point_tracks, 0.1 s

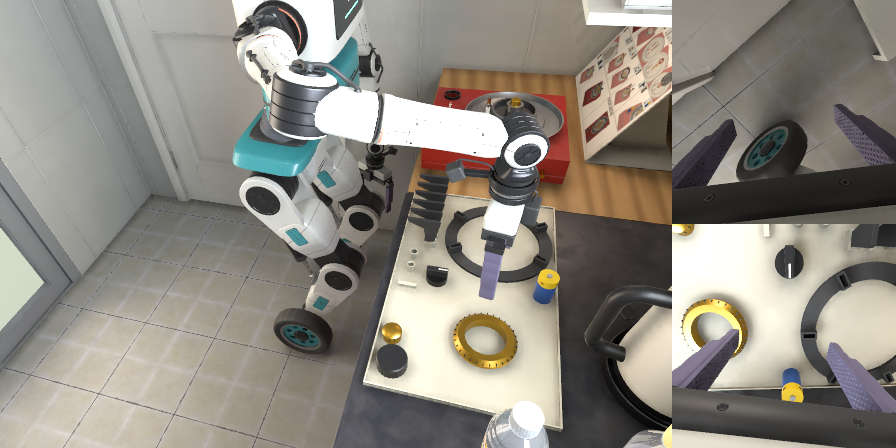R 279 72 830, 10 72 69, 45 -65 61, 114. L 148 -88 1838, 4 75 66, 70 45 -56, 128. Base. Camera 1512, -8 -72 -69
0: (505.2, 213.8, 0.748)
1: (485.4, 292.9, 0.789)
2: (504.2, 238.6, 0.872)
10: (373.8, 174.6, 1.759)
11: (387.9, 208.5, 1.797)
12: (359.4, 192.1, 1.879)
base: (0.000, 0.000, 0.000)

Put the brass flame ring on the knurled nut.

0: (500.9, 241.1, 0.721)
1: (484.9, 322.8, 0.760)
2: (497.9, 262.2, 0.847)
10: (373.7, 174.6, 1.759)
11: (387.7, 208.5, 1.797)
12: (359.3, 192.0, 1.880)
